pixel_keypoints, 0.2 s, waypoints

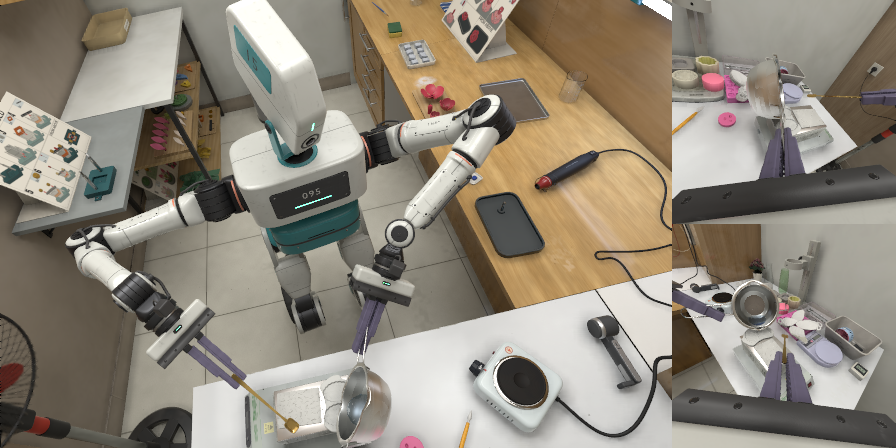R -198 307 744, 72 68 11, -59 69 -42, 8. L 51 265 806, -33 94 3, -93 -32 -17, 3. Base. Camera 990, -12 -59 -80

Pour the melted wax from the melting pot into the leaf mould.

R355670500404721498396735502 L540604500518680501525683499 B500500500
